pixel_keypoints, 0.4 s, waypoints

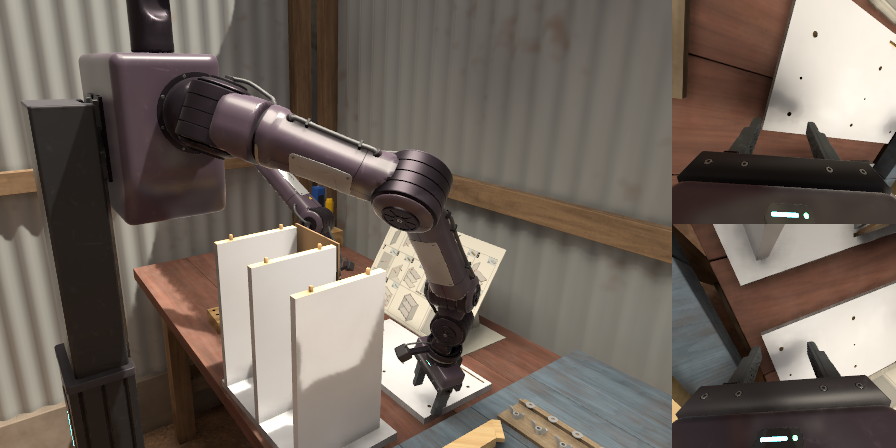R 190 355 1039, -12 83 55, -36 -55 75, 65. L 10 271 1291, 21 97 11, 69 -7 -72, 65. Base. Camera 711, 1 -95 -31

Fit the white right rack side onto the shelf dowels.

R603696502600779502580729502 L493589501 B500500500
